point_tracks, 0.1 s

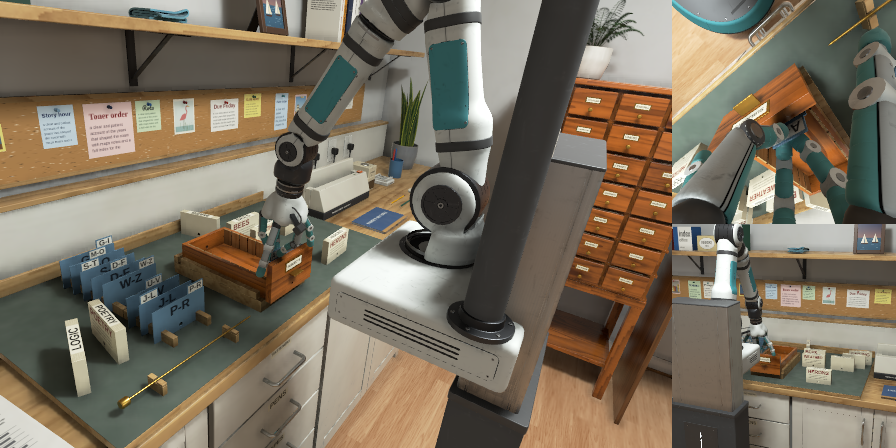R -133 60 975, -22 86 47, -82 -42 38, 3, tips 0 -6 145, 100 -33 140, 7 9 148, -7 9 148, -89 -29 145. Base. Camera 1410, 10 -92 -39
0: (285.6, 203.6, 0.919)
1: (281.2, 251.4, 0.971)
2: (273.4, 246.9, 0.980)
3: (0.000, -0.006, 0.145)
4: (0.100, -0.033, 0.140)
5: (0.007, 0.009, 0.148)
6: (-0.007, 0.009, 0.148)
7: (-0.089, -0.029, 0.145)
base: (0.000, 0.000, 0.000)

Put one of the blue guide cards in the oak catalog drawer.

0: (285.8, 203.9, 0.919)
1: (280.9, 251.8, 0.971)
2: (273.3, 247.4, 0.979)
3: (0.000, -0.006, 0.144)
5: (0.006, 0.009, 0.147)
6: (-0.007, 0.009, 0.147)
